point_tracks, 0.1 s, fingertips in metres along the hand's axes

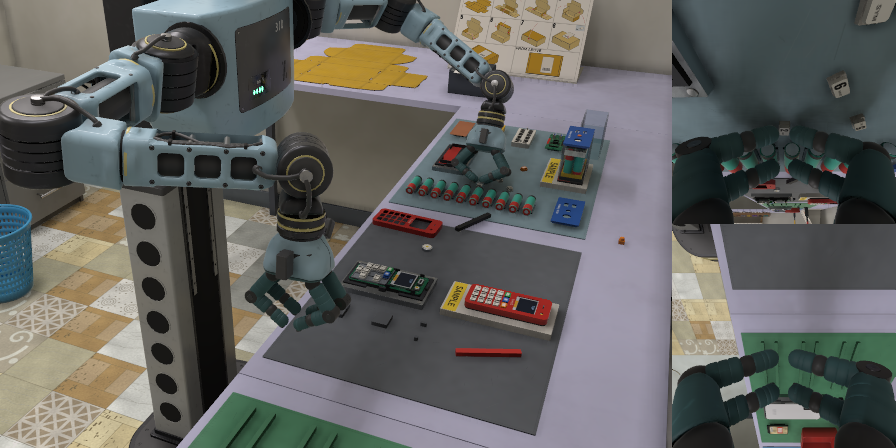R -51 134 937, -6 93 37, 92 19 -34, 7, tips 19 -12 110, 19 12 109, -19 12 109, -19 -12 109. L 312 -83 1587, -19 98 6, 91 20 -36, 8, tips 19 12 110, 19 -12 109, -19 -12 109, -19 12 109. Base. Camera 1492, 0 -88 -48
0: (299.4, 241.5, 0.893)
1: (286.5, 323.5, 0.942)
2: (305.6, 328.5, 0.933)
3 thumb: (0.019, -0.012, 0.110)
4 index: (0.019, 0.012, 0.109)
5 middle: (-0.019, 0.012, 0.109)
6 ring: (-0.019, -0.012, 0.109)
10: (487.3, 131.6, 1.580)
11: (482.8, 186.5, 1.581)
12: (470.1, 184.3, 1.592)
13 thumb: (0.019, 0.012, 0.110)
14 index: (0.019, -0.012, 0.109)
15 middle: (-0.019, -0.012, 0.109)
16 ring: (-0.019, 0.012, 0.109)
base: (0.000, 0.000, 0.000)

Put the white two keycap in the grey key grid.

0: (299.5, 241.4, 0.893)
1: (286.4, 323.4, 0.942)
2: (305.7, 328.5, 0.933)
3 thumb: (0.019, -0.013, 0.109)
5 middle: (-0.019, 0.011, 0.108)
10: (487.4, 131.5, 1.580)
11: (481.0, 186.1, 1.583)
12: (472.1, 184.5, 1.590)
13 thumb: (0.019, 0.006, 0.109)
14 index: (0.019, -0.007, 0.108)
15 middle: (-0.019, -0.007, 0.109)
16 ring: (-0.019, 0.007, 0.109)
